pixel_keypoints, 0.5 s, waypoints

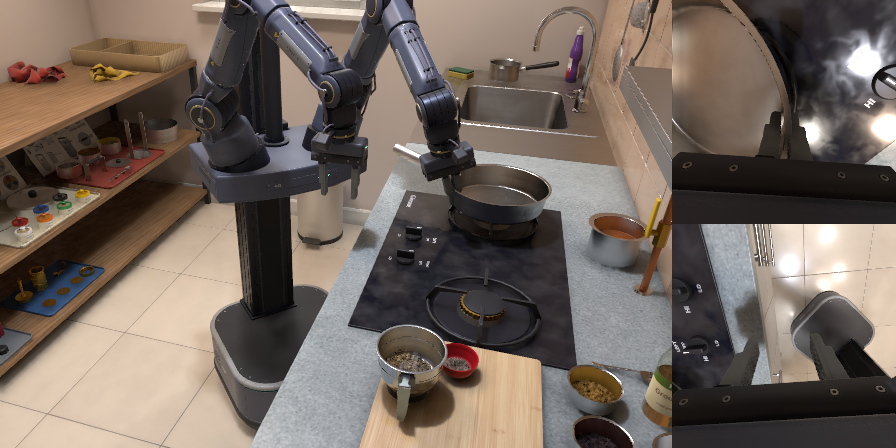R 7 -72 1211, -1 87 50, -96 -15 25, 56. L 271 -60 1282, 28 82 50, -95 31 2, 7. Base. Camera 652, 1 -87 -49

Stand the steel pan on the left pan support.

R503371500 L608394502606467502627457502 B500500500
